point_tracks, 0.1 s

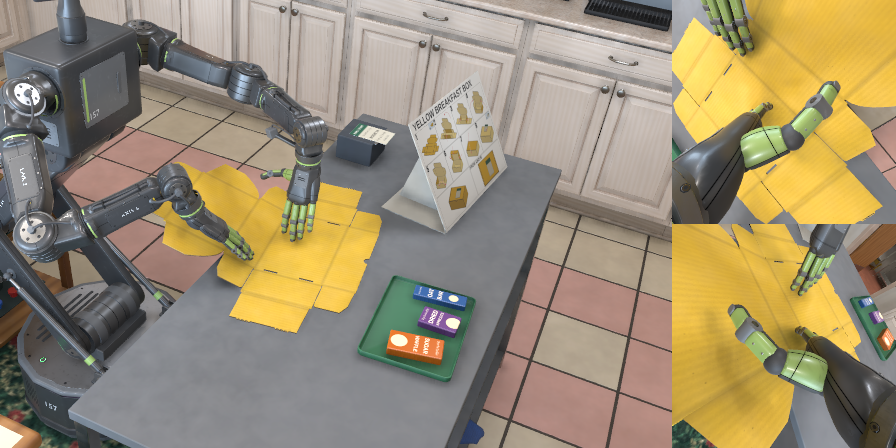R -304 70 1752, -28 81 51, 92 7 40, 90, tips 116 43 46, 27 143 97, 4 153 102, -18 145 97, -39 125 83. L -76 -58 1910, 19 34 92, 38 -89 25, 91, tips 116 -43 47, 27 -143 97, -2 -155 99, -18 -145 97, -38 -123 85. Base. Camera 1946, 8 -81 -58
0: (213.8, 210.7, 1.691)
1: (179.7, 252.2, 1.730)
2: (226.6, 254.6, 1.774)
3: (0.116, 0.043, 0.046)
4: (0.027, 0.143, 0.097)
5: (0.004, 0.153, 0.102)
6: (-0.018, 0.145, 0.097)
7: (-0.039, 0.125, 0.083)
10: (293.4, 181.4, 1.800)
11: (313.5, 180.6, 1.924)
12: (296.2, 219.5, 1.897)
13: (0.116, -0.043, 0.047)
14: (0.027, -0.143, 0.097)
15: (-0.002, -0.155, 0.099)
16: (-0.018, -0.145, 0.097)
17: (-0.038, -0.123, 0.085)
base: (0.000, 0.000, 0.000)

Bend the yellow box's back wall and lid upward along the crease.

0: (211.2, 217.8, 1.699)
1: (176.0, 258.4, 1.736)
2: (222.8, 261.6, 1.781)
3: (0.116, 0.043, 0.048)
5: (0.005, 0.153, 0.102)
7: (-0.039, 0.125, 0.082)
10: (297.2, 172.9, 1.790)
11: (315.3, 173.6, 1.915)
12: (299.9, 210.7, 1.887)
15: (-0.002, -0.142, 0.112)
